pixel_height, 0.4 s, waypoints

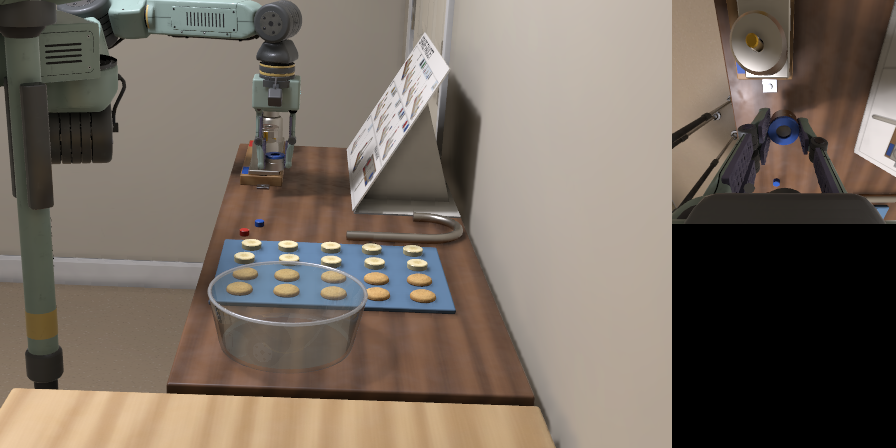R -88 485 1751, 0 100 0, 100 0 1, 34. Base. Camera 558, 2 33 94, 100 -5 0

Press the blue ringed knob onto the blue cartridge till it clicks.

R269116134499500500490 B500500500
